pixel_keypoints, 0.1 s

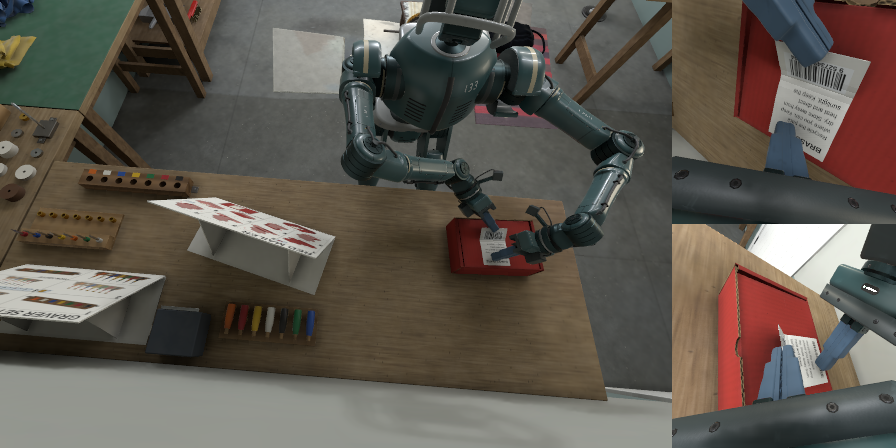R 459 9 878, 64 73 24, 0 31 -95, 0. L 455 91 849, -53 37 76, 85 22 48, 0. Base. Camera 906, 2 -37 -93

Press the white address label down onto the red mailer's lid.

R633458504653502502655505512 L701528512660550511656548511 B500500500
